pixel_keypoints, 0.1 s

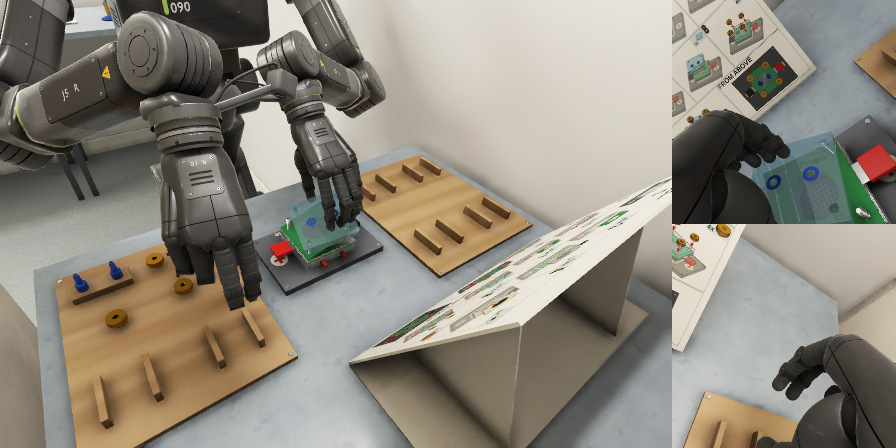R -108 55 412, -3 77 64, 37 60 -71, 41, tips 16 19 124, 24 75 126, 6 75 125, -10 41 66, -21 39 60. L -26 -27 603, 0 79 61, -55 -51 66, 66, tips 8 -9 125, 20 -88 128, 4 -92 125, -12 -95 122, -27 -94 107. Base. Camera 446, 3 -77 -64

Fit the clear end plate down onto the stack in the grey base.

R382438499396544503406607495t500500500i500500500m500500500l500500499 L479371499471460489494491505t507485499i500501500m500505500r499503500l500502501 B500500500
